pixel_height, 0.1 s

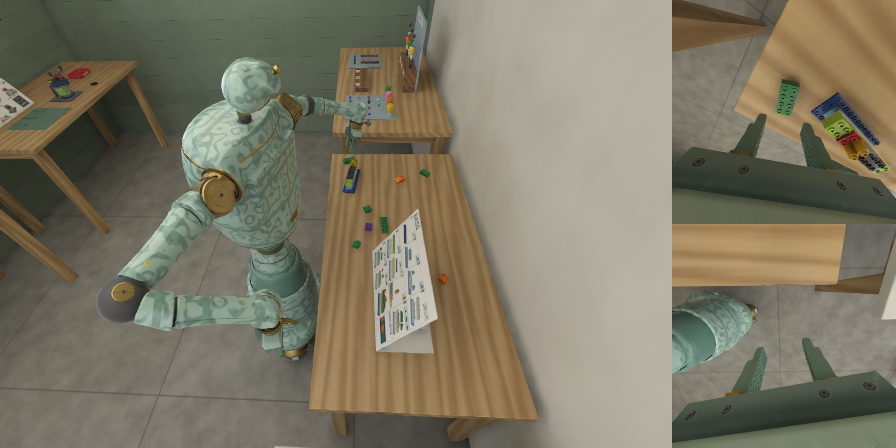R -196 909 356, 0 100 -1, 17 -1 -99, 50. L 43 992 1440, -23 97 -8, 32 0 -95, 48. Base. Camera 1087, -2 74 67, 100 3 0

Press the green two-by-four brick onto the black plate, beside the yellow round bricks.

R278341178 L349151068501500500500 B500500500
